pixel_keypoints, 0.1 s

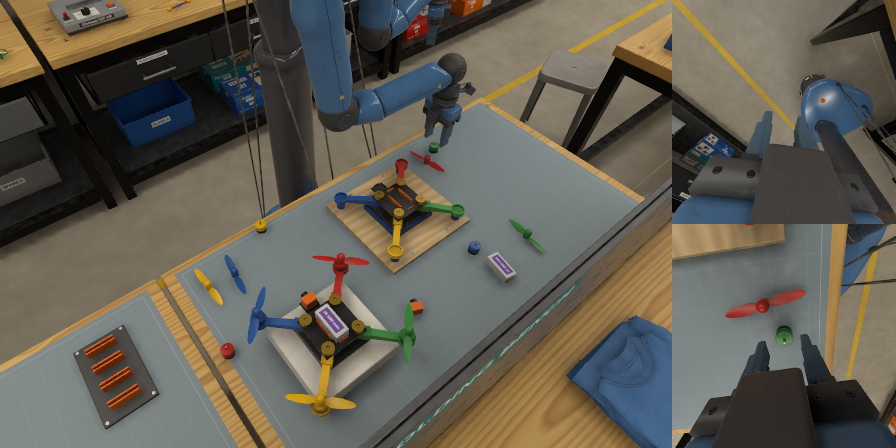R 293 -254 1308, 0 62 78, -66 -59 47, 46. L 327 -639 1541, 0 62 78, -20 77 -61, 33. Base. Camera 1720, 0 -62 -78

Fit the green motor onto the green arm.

R605324509606383508589366508 L599169500 B500500500
